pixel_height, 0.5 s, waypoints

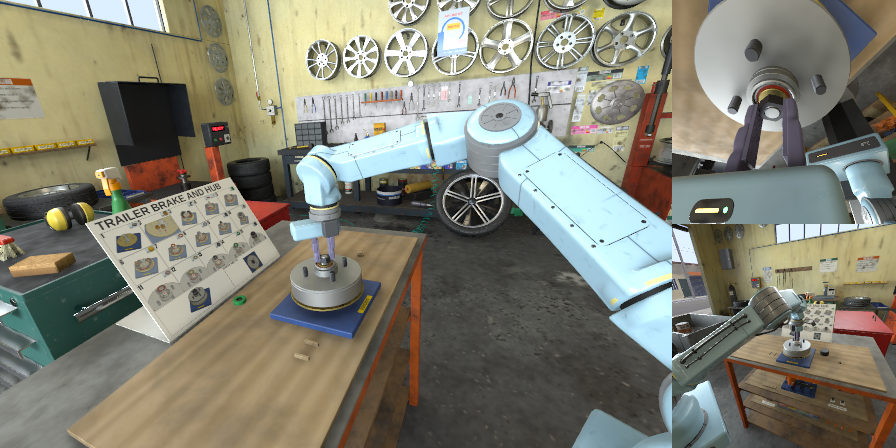R -40 311 628, 0 100 0, 96 0 29, 22. Base. Camera 451, -3 36 93, 100 8 0

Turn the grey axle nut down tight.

R327255140500589500488 B500500500
